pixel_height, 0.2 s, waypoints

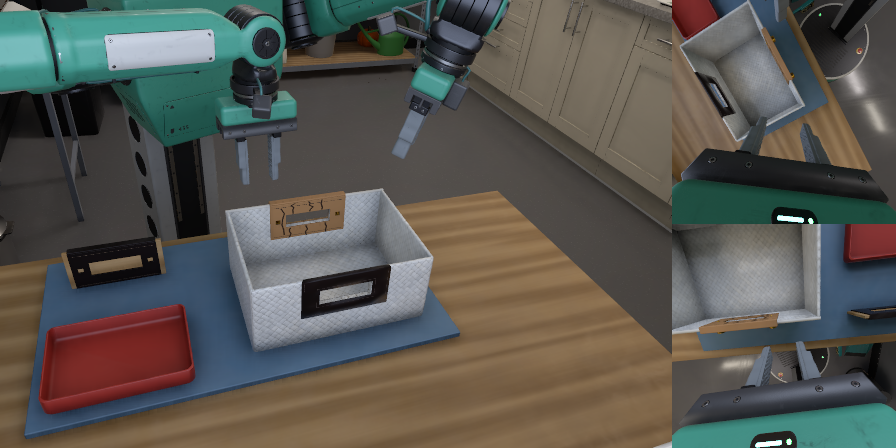R -99 428 728, 1 100 -4, -92 0 -39, 36. L 121 354 711, -28 96 1, 34 9 94, 50. Camera 590, 3 58 81, 100 -5 0

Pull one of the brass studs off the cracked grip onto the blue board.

R271174150500507499500 L393172212502477512500
